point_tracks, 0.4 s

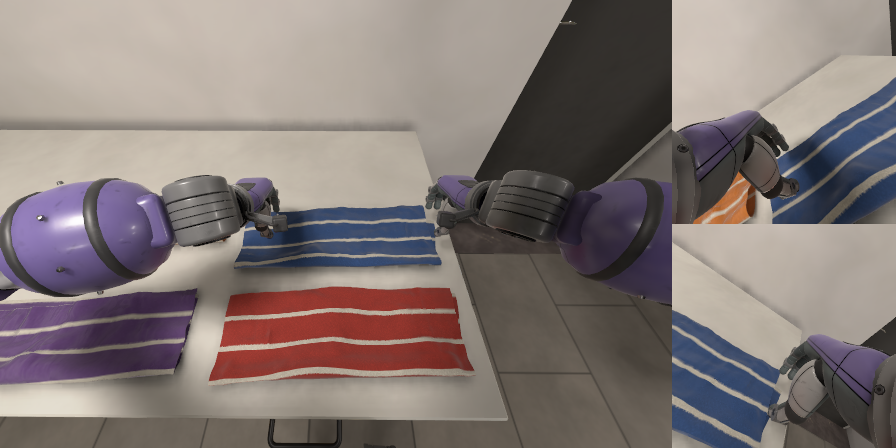R 200 -14 522, -4 50 87, 1 -87 50, 47, tips 15 15 124, 21 78 125, 4 78 125, -13 78 122. L -130 -9 518, 4 50 87, 0 87 -50, 44, tips 15 -17 124, 21 -76 126, 4 -76 125, -13 -77 122. Base. Head 0 52. Camera 1279, 0 -62 -79
0: (462.0, 177.1, 0.418)
1: (437.8, 230.9, 0.505)
2: (431.6, 202.2, 0.539)
3: (0.015, 0.015, 0.124)
4: (0.021, 0.078, 0.125)
5: (0.004, 0.078, 0.125)
6: (-0.013, 0.078, 0.122)
10: (250.6, 180.0, 0.414)
11: (267.8, 232.9, 0.502)
12: (271.7, 205.3, 0.534)
13: (0.015, -0.017, 0.124)
14: (0.021, -0.076, 0.126)
15: (0.004, -0.076, 0.125)
16: (-0.013, -0.077, 0.122)
base: (0.000, 0.000, 0.000)
head: (0.000, 0.907)

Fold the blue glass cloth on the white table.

0: (441.0, 168.6, 0.457)
1: (423.7, 223.6, 0.535)
2: (417.6, 198.0, 0.575)
3: (0.015, 0.016, 0.124)
6: (-0.013, 0.079, 0.122)
10: (284.5, 172.1, 0.451)
11: (293.9, 226.1, 0.532)
12: (296.5, 201.7, 0.568)
13: (0.015, -0.018, 0.124)
15: (0.004, -0.077, 0.125)
head: (0.000, 0.909)
